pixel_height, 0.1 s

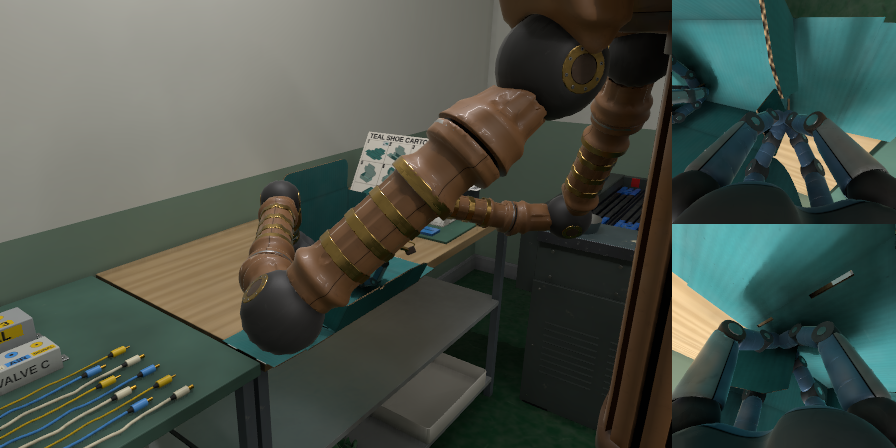R 29 623 1338, -43 88 21, -57 -8 -82, 6, tips 0 -19 171, 11 -9 168, 1 7 176, -8 -3 177. L -104 576 1158, 4 92 38, 11 38 -92, 0, tips 0 8 180, 9 -1 180, -2 -8 179, -11 1 180. Base. Camera 642, 0 33 94, 100 1 0

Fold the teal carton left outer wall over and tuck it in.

R348284002497498500494t500509496i488509493m499471478r531502477 L302288066485497521500t500472480i460501468m503536470r539499469 B500500499
